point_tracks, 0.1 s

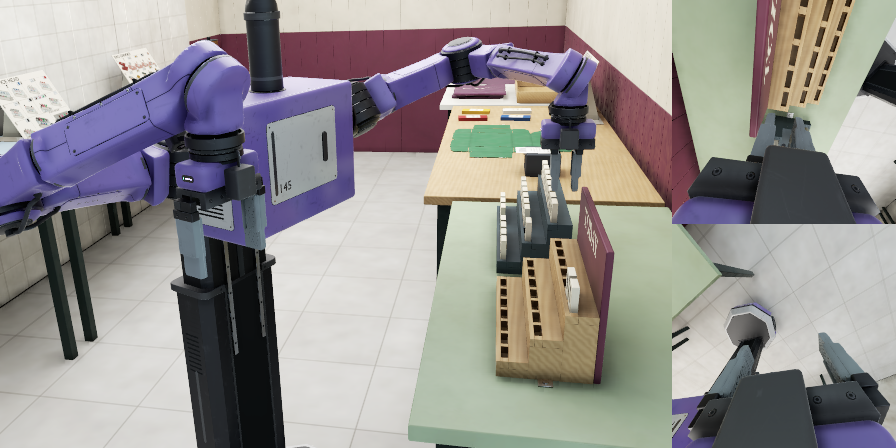R -136 35 849, 4 94 34, -58 30 -75, 94. L 443 -78 1324, 5 94 33, -97 -3 22, 26. Base. Camera 648, -4 -94 -34
0: (216.0, 157.5, 0.808)
1: (256.5, 236.7, 0.892)
2: (191.8, 267.3, 0.806)
10: (567.3, 121.4, 1.284)
11: (551.1, 182.6, 1.329)
12: (575.8, 182.9, 1.319)
base: (0.000, 0.000, 0.000)

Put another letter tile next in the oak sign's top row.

0: (216.2, 157.5, 0.808)
1: (256.6, 236.8, 0.892)
2: (191.9, 267.3, 0.806)
10: (563.1, 120.9, 1.355)
11: (547.4, 178.9, 1.401)
12: (570.9, 179.3, 1.391)
